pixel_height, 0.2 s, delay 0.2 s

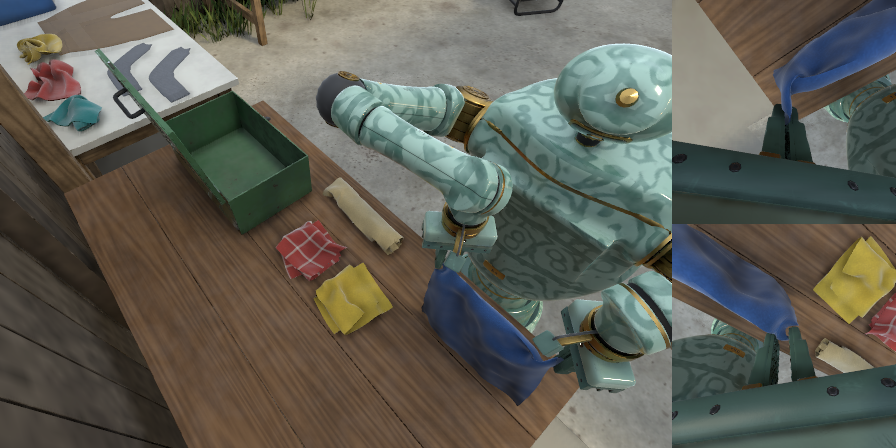R 192 612 358, 0 100 0, -99 0 12, 13. L 344 614 170, 1 100 1, 11 -1 99, 2. Base. Camera 863, -2 81 59, 100 2 0

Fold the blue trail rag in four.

R426279231500500500494 L541385229500500500498 B500500500
